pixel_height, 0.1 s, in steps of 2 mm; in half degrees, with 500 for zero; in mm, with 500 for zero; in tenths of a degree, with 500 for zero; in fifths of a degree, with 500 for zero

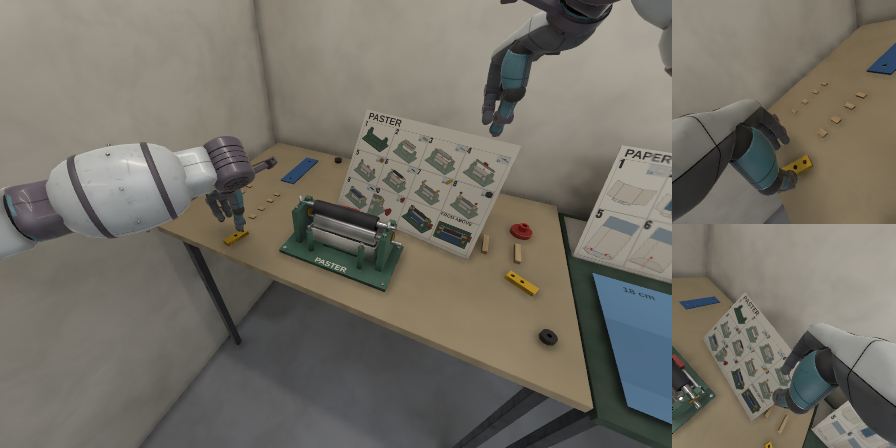R 287 190 508, 0 100 0, 14 1 99, 15, tips 21 33 153, 23 83 155, 9 54 93. L -284 487 579, -1 100 2, 75 2 -66, 48, tips 22 -24 153, 33 -92 154, 9 -92 154. Base. Head 8 41. Camera 1356, 0 66 75, 100 0 0

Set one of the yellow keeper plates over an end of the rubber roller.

R492118583500500500499t500500500i500499499m500500500 L234226420500500500494t500496500i500501500m500501500 B500500500
